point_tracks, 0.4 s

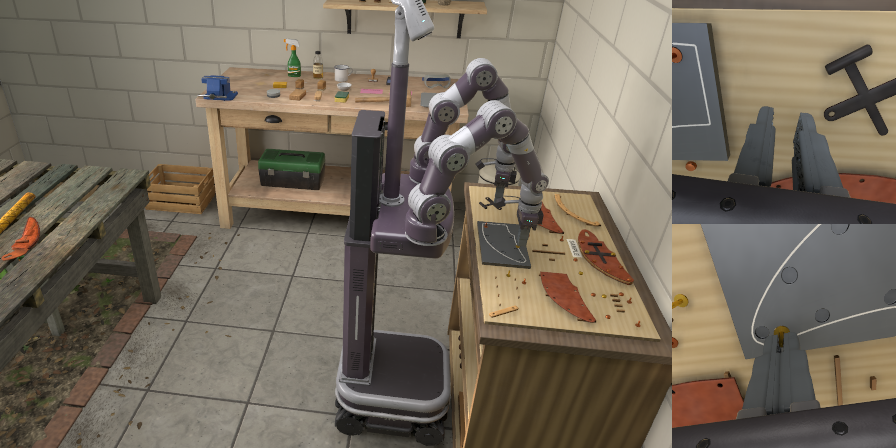R 611 57 1832, -1 85 52, 15 -51 85, 3. L 603 -94 2070, -1 85 52, 32 -49 81, 20. Base. Camera 1097, 1 -85 -53
0: (527.6, 208.8, 1.769)
1: (521.4, 242.4, 1.822)
2: (520.4, 238.6, 1.842)
10: (503.0, 168.3, 2.008)
11: (498.0, 195.2, 2.086)
12: (497.1, 200.0, 2.054)
base: (0.000, 0.000, 0.000)

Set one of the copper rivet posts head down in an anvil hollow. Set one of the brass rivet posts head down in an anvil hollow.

0: (522.7, 195.6, 1.855)
1: (516.7, 227.5, 1.910)
2: (515.9, 224.5, 1.927)
10: (504.3, 165.6, 2.022)
11: (499.3, 192.2, 2.101)
12: (498.5, 197.0, 2.069)
